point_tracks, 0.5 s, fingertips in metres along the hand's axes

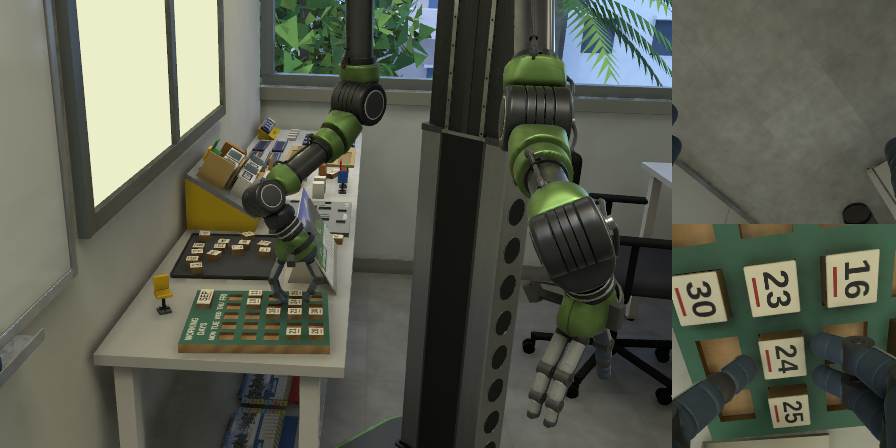R -91 159 1567, -4 94 33, -100 -3 -2, 34, tips 0 -26 145, 12 26 147, -12 25 147. L 304 210 896, -3 94 33, 74 -20 64, 126, tips 0 75 145, 12 -74 147, -12 -74 147. Base. Camera 720, 3 -94 -33
0: (295.0, 244.4, 1.527)
1: (306.1, 295.0, 1.568)
2: (281.9, 294.2, 1.567)
3 thumb: (0.000, -0.026, 0.145)
4 index: (0.012, 0.026, 0.147)
5 middle: (-0.012, 0.025, 0.147)
10: (588.1, 303.0, 0.856)
11: (602.7, 368.9, 0.943)
12: (542.3, 409.7, 0.849)
13 thumb: (0.000, 0.075, 0.145)
14 index: (0.012, -0.074, 0.147)
15 middle: (-0.012, -0.074, 0.147)
base: (0.000, 0.000, 0.000)

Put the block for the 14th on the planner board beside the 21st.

0: (271.2, 223.3, 1.558)
1: (282.3, 272.7, 1.604)
2: (256.8, 273.4, 1.591)
3 thumb: (0.000, -0.028, 0.145)
4 index: (0.012, 0.027, 0.146)
5 middle: (-0.012, 0.027, 0.146)
10: (588.1, 303.0, 0.856)
11: (602.8, 368.9, 0.943)
12: (542.5, 409.6, 0.849)
